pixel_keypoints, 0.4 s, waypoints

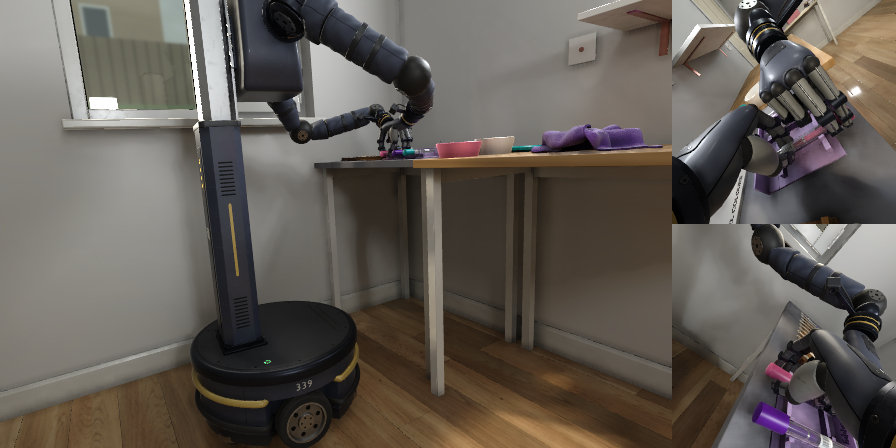R 181 -261 1410, -13 90 43, -57 -42 71, 16, tips 15 29 124, 24 59 126, 6 60 125, -10 40 66, -21 39 59. L 249 -274 1458, 23 97 -7, -54 19 82, 8, tips 15 -36 124, 23 -58 125, 8 -59 125, -10 -40 63, -21 -39 57. Base. Camera 807, -6 -98 -17

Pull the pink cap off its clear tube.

R553341495548392499544390492t505539482i496479491m499483491r500500495l501500497 L557344500563390497566389503t505464482i497517492m497517491r500500496l500499497 B500500500
